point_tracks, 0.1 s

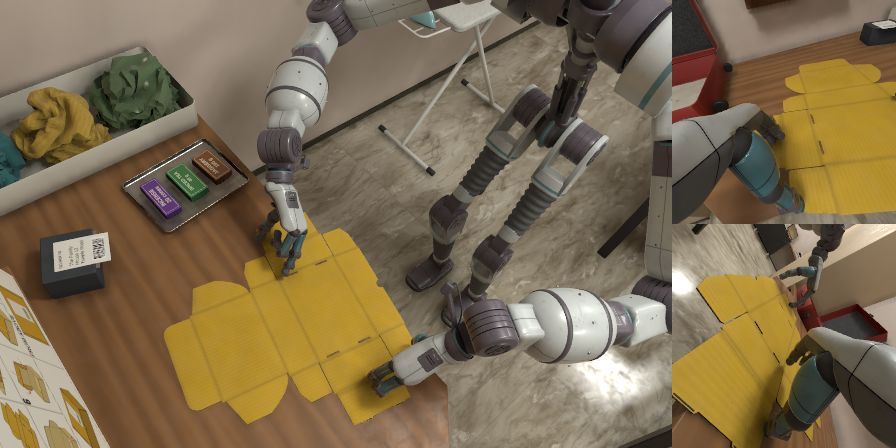R -148 67 1266, -45 78 44, 56 63 -54, 69, tips 21 -3 153, 22 118 155, 9 55 93. L 129 290 1133, -22 25 94, 77 -56 32, 100, tips 21 2 154, 30 -118 155, 6 -118 154. Base. Camera 1895, 10 -57 -82
0: (293.7, 211.3, 1.213)
1: (263.9, 239.1, 1.290)
2: (282.3, 263.4, 1.242)
3: (0.021, -0.003, 0.153)
4: (0.022, 0.118, 0.155)
5: (0.009, 0.055, 0.093)
10: (415.8, 358.7, 1.019)
11: (415.7, 341.3, 1.152)
12: (374.8, 377.3, 1.113)
13: (0.021, 0.002, 0.154)
14: (0.030, -0.118, 0.155)
15: (0.006, -0.118, 0.154)
base: (0.000, 0.000, 0.000)

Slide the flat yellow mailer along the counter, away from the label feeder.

0: (293.7, 211.3, 1.214)
1: (264.0, 239.1, 1.290)
2: (282.4, 263.4, 1.242)
3: (0.022, -0.003, 0.154)
10: (414.1, 359.6, 1.016)
11: (414.5, 341.7, 1.149)
12: (373.2, 378.0, 1.111)
13: (0.021, 0.003, 0.153)
15: (0.006, -0.118, 0.155)
